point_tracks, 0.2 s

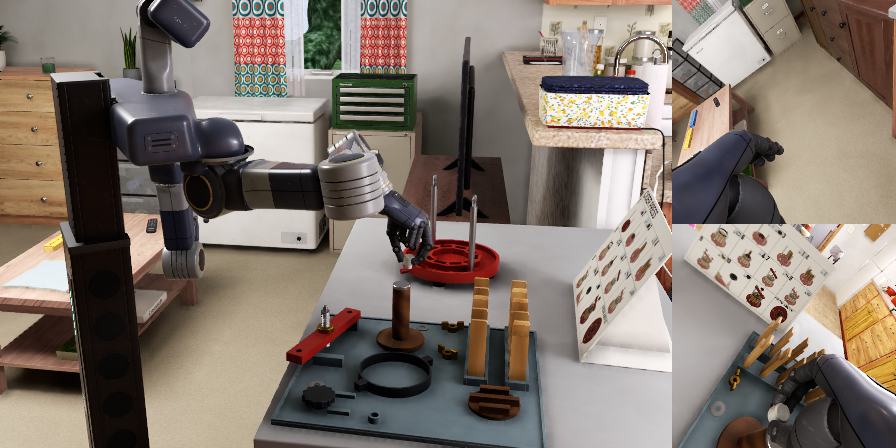R 142 64 1477, 1 95 31, 96 8 -27, 13, tips 16 34 124, 23 62 125, 6 62 125, -10 43 56, -22 42 51. L -342 -28 2045, 4 97 23, -7 24 -97, 96, tips 15 12 123, 21 -106 124, 4 -106 125, -13 -107 122, -28 -104 102. Base. Camera 715, -1 -95 -32
0: (408.2, 197.2, 1.439)
1: (398.7, 254.8, 1.481)
2: (415.2, 256.3, 1.472)
3: (0.016, 0.034, 0.124)
4: (0.023, 0.062, 0.125)
5: (0.006, 0.062, 0.125)
6: (-0.010, 0.043, 0.056)
7: (-0.022, 0.042, 0.051)
10: (206.4, 169.5, 2.017)
11: (205.1, 217.7, 1.989)
12: (214.8, 208.2, 2.102)
13: (0.015, 0.012, 0.123)
14: (0.021, -0.106, 0.124)
15: (0.004, -0.106, 0.125)
16: (-0.013, -0.107, 0.122)
17: (-0.028, -0.104, 0.102)
base: (0.000, 0.000, 0.000)

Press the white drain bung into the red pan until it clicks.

0: (409.6, 188.9, 1.469)
1: (403.2, 246.1, 1.508)
2: (413.2, 246.4, 1.505)
3: (0.017, 0.053, 0.117)
4: (0.022, 0.052, 0.121)
5: (0.006, 0.053, 0.121)
6: (-0.010, 0.043, 0.055)
7: (-0.021, 0.042, 0.051)
10: (206.4, 169.3, 2.017)
11: (205.1, 217.6, 1.989)
12: (214.8, 208.1, 2.102)
